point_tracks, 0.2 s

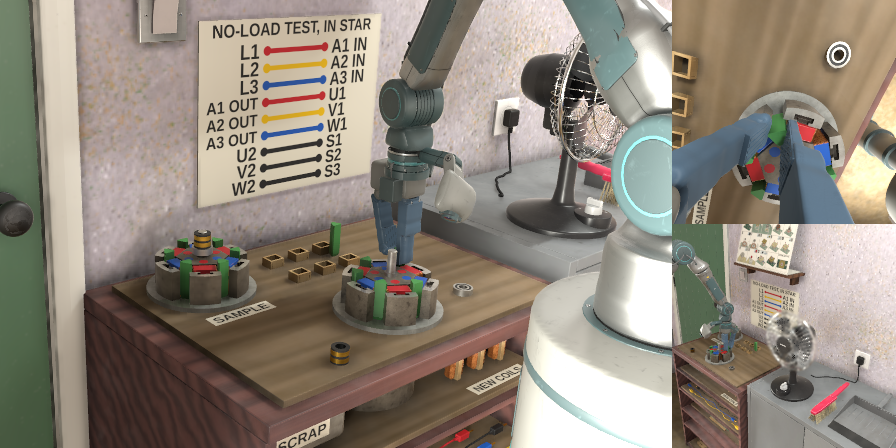R 106 49 1413, -3 94 33, 68 26 -69, 16. Camera 604, 6 -94 -34
0: (405.2, 182.1, 1.374)
1: (392.8, 250.6, 1.425)
2: (409.0, 256.9, 1.401)

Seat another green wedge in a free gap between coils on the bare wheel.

0: (405.2, 183.5, 1.375)
1: (396.1, 253.3, 1.421)
2: (405.2, 256.9, 1.407)
